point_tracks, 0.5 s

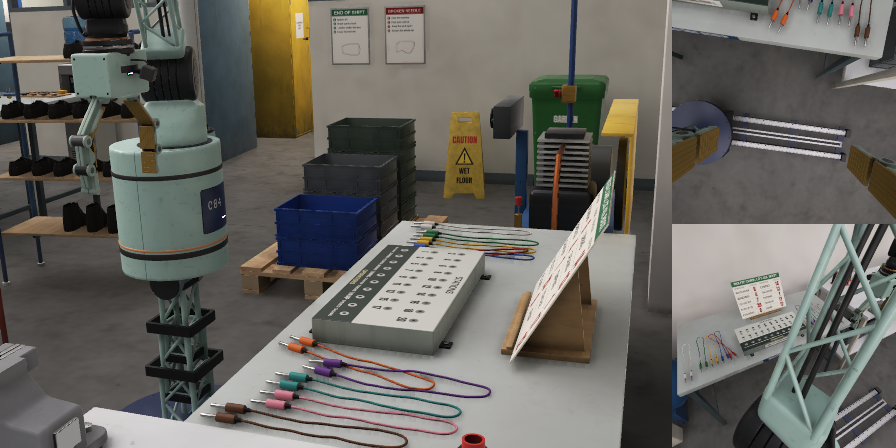R -396 -76 1522, 4 96 26, -35 26 -90, 176. Base. Camera 633, -4 -96 -26
0: (115.1, 117.8, 1.491)
1: (151.0, 171.6, 1.610)
2: (89.2, 194.1, 1.434)
base: (0.000, 0.000, 0.000)

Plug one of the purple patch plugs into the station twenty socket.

0: (114.9, 117.9, 1.490)
1: (150.9, 171.7, 1.610)
2: (89.1, 194.3, 1.433)
base: (0.000, -0.138, 0.000)
